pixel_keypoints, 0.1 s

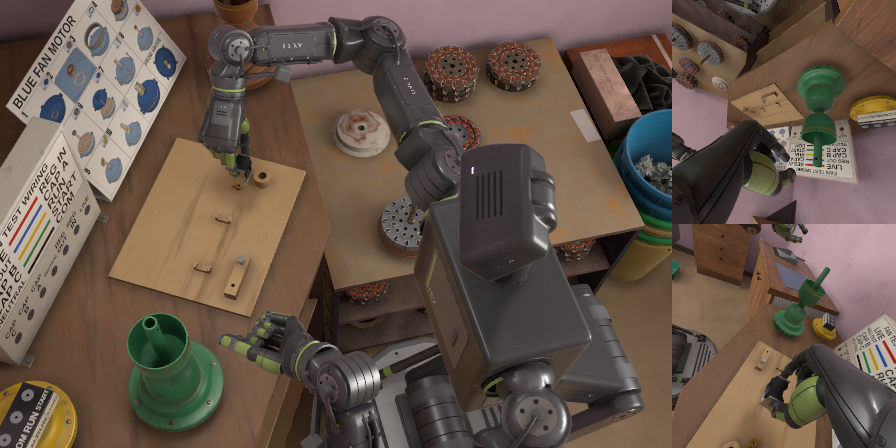R -181 -117 1489, 10 54 84, -30 82 -49, 21, tips 15 22 124, 16 70 126, 6 45 62, -11 42 56, -22 42 51. L -154 170 1157, -95 -24 17, -18 0 -98, 3, tips 15 -34 124, 16 -60 126, 6 -44 74, -10 -40 66, -21 -39 60. Base. Camera 1433, 3 -51 -86

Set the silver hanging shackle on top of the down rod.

R378356458395411458390427463t501512498i501488498m500499501r500500500l501499501 L471705500391673498397670502t500500500i499500500m500500500l500500499 B500500500
